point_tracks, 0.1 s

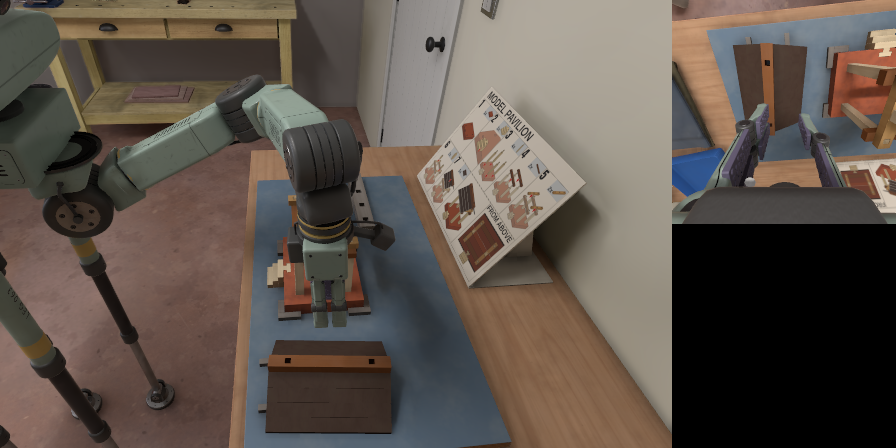R -9 113 606, 3 76 66, -2 -65 76, 38. Base. Camera 670, 3 -76 -65
0: (325.0, 241.2, 0.528)
1: (329.0, 318.4, 0.584)
2: (328.6, 286.2, 0.628)
base: (0.000, 0.000, 0.000)

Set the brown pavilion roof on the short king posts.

0: (331.5, 277.0, 0.534)
1: (329.8, 350.9, 0.589)
2: (329.7, 317.0, 0.634)
